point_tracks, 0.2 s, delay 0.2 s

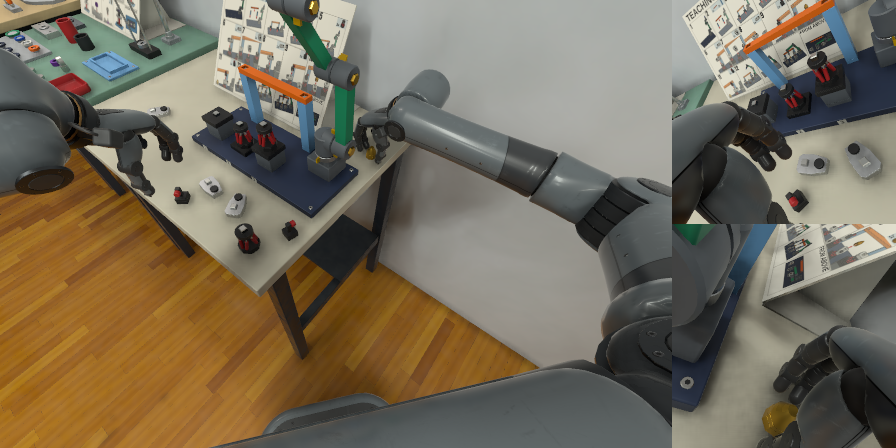R 85 -178 750, 0 58 81, -58 -67 47, 41, tips 17 18 124, 26 75 125, 6 75 125, -13 40 66. L -292 -89 505, 0 59 81, -15 80 -58, 63, tips 17 -7 123, 27 -86 125, 6 -86 124, -13 -40 67. Base. Head -11 54. Camera 521, 0 -58 -81
0: (374.8, 106.9, 0.653)
1: (377.4, 157.4, 0.736)
2: (361.9, 143.7, 0.765)
3: (0.017, 0.018, 0.124)
4: (0.026, 0.075, 0.125)
5: (0.006, 0.075, 0.125)
6: (-0.013, 0.040, 0.066)
10: (116.8, 103.7, 0.408)
11: (145.7, 187.5, 0.481)
12: (170.1, 152.5, 0.529)
13: (0.017, -0.007, 0.123)
14: (0.027, -0.086, 0.125)
15: (0.006, -0.086, 0.124)
16: (-0.013, -0.040, 0.067)
base: (0.000, 0.000, 0.000)
head: (-0.199, 0.947)

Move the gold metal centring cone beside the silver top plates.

0: (374.9, 107.5, 0.654)
1: (374.5, 155.2, 0.743)
2: (364.8, 146.7, 0.761)
3: (0.017, 0.028, 0.124)
4: (0.026, 0.065, 0.125)
5: (0.006, 0.063, 0.125)
10: (117.1, 103.6, 0.408)
11: (145.9, 187.4, 0.481)
12: (170.3, 152.5, 0.529)
14: (0.027, -0.087, 0.125)
15: (0.006, -0.086, 0.125)
16: (-0.013, -0.041, 0.066)
